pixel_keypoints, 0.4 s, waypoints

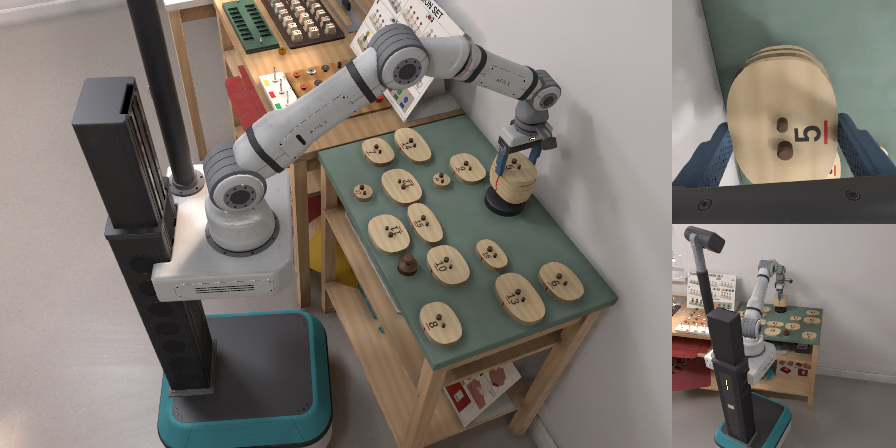R 439 -143 1488, -1 65 76, -93 27 -24, 81. Base. Camera 1156, 1 -65 -76

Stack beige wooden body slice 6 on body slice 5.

R690353498698402499658419496 B500500500
